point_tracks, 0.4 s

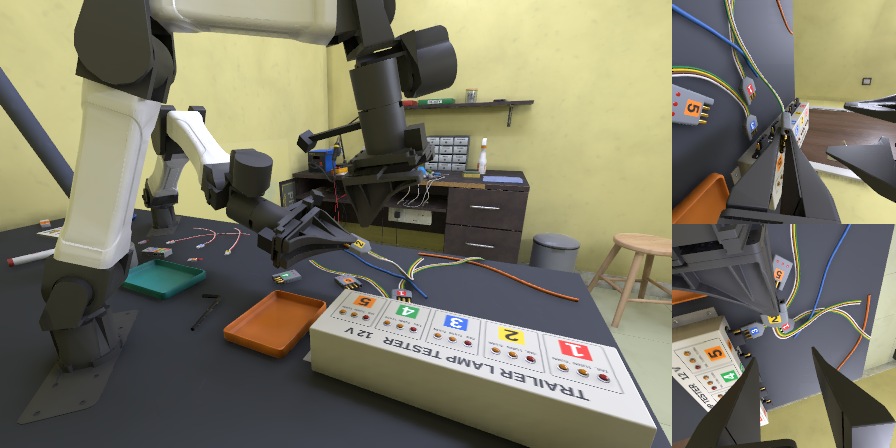R 52 -20 479, 25 88 41, 41 -47 78, 58. L 22 27 518, 86 43 -26, 18 -75 -64, 9. Camera 279, -2 -96 -30
0: (351.4, 130.0, 0.430)
1: (360.4, 221.8, 0.448)
2: (377.1, 198.9, 0.509)
10: (287.7, 208.5, 0.550)
11: (350.1, 233.1, 0.509)
12: (346.4, 245.7, 0.527)

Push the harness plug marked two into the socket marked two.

0: (351.7, 131.6, 0.432)
1: (359.8, 223.1, 0.450)
2: (376.5, 200.3, 0.511)
10: (287.6, 208.9, 0.550)
11: (349.3, 235.7, 0.512)
12: (346.9, 244.2, 0.525)
